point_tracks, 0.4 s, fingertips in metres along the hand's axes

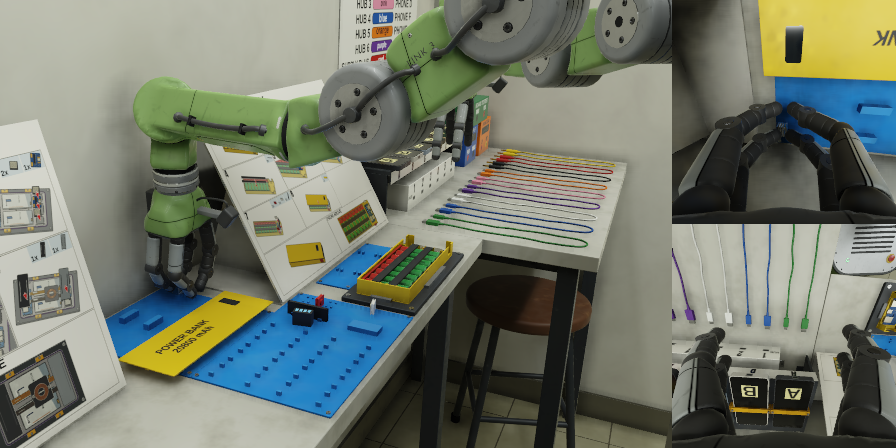R 225 -150 1359, -3 95 31, -32 29 -90, 126, tips 18 -74 147, 18 74 147, -18 74 147, -18 -75 146. L -216 83 1004, -3 89 45, -43 40 -81, 4, tips 19 10 147, 18 -10 147, -18 -10 147, -18 10 147. Base. Camera 420, 3 -95 -31
0: (456.9, 82.4, 1.321)
1: (458.0, 138.5, 1.425)
2: (445.1, 153.0, 1.293)
3 thumb: (0.018, -0.074, 0.147)
4 index: (0.018, 0.074, 0.147)
5 middle: (-0.018, 0.074, 0.147)
6 ring: (-0.018, -0.075, 0.146)
10: (177.4, 205.5, 0.950)
11: (178.5, 285.5, 0.995)
12: (188.8, 277.5, 1.014)
13 thumb: (0.019, 0.010, 0.147)
14 index: (0.018, -0.010, 0.147)
15 middle: (-0.018, -0.010, 0.147)
16 ring: (-0.018, 0.010, 0.147)
base: (0.000, 0.000, 0.000)

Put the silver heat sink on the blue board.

0: (456.9, 82.3, 1.321)
1: (458.0, 138.4, 1.425)
2: (445.1, 152.9, 1.293)
6 ring: (-0.018, -0.074, 0.146)
10: (176.2, 208.8, 0.934)
11: (175.8, 293.4, 0.968)
12: (186.2, 286.4, 0.989)
15 middle: (-0.018, -0.009, 0.146)
16 ring: (-0.018, 0.009, 0.147)
